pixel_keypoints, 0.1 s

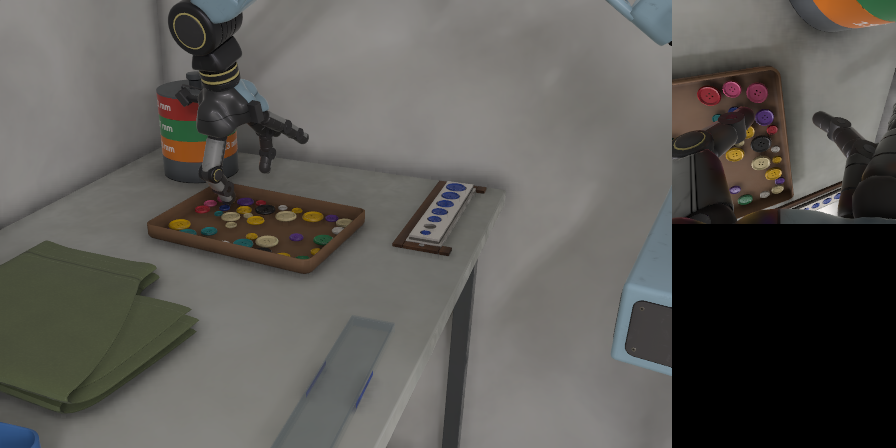R -150 -79 1218, 14 78 61, 55 -57 61, 73, tips 0 -49 176, 30 125 157, 0 47 178, -30 124 157. Base. Camera 479, 0 -91 -42

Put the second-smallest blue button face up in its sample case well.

R390337494389453495423411493t500500500i500500500m500500500r500500501
